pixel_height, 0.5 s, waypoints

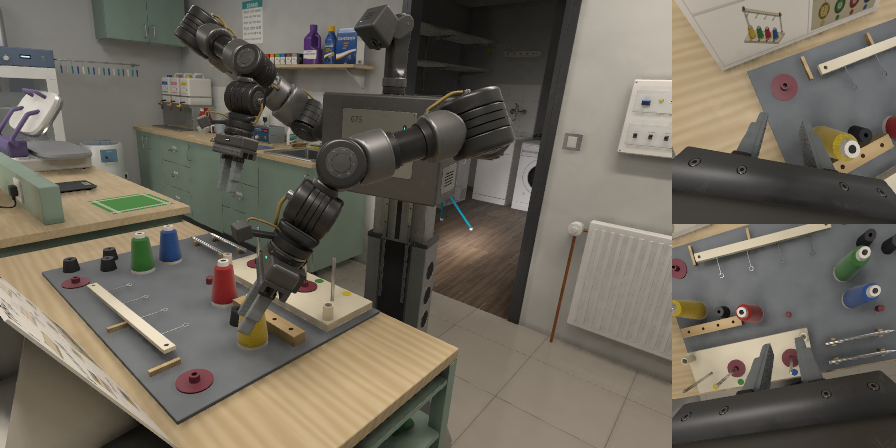R -248 230 984, -19 96 -20, -73 0 68, 30. L -129 357 609, -49 87 -10, -20 0 98, 42. Base. Camera 476, 1 30 95, 100 -4 0

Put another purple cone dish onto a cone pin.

R195174265506500494499 L194344078498509510500 B500500500
